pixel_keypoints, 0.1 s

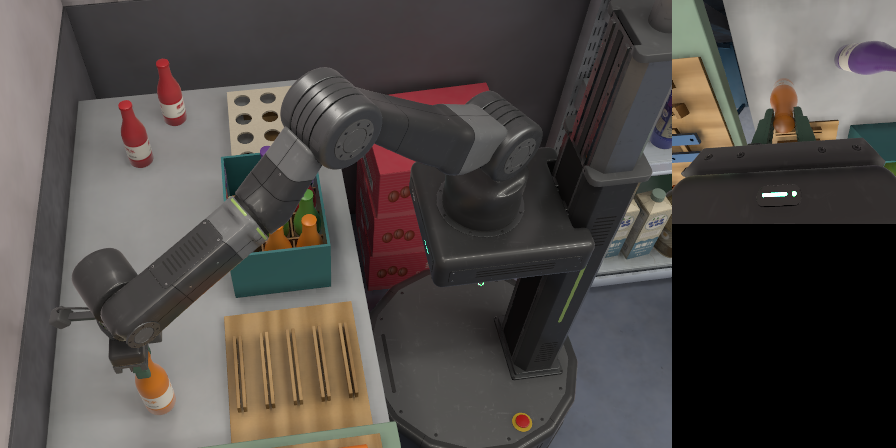R -302 215 1200, 1 61 79, -14 -79 60, 27. Base. Camera 1238, 0 -61 -79

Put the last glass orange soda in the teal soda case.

R293606479310676487311659474 B500500500
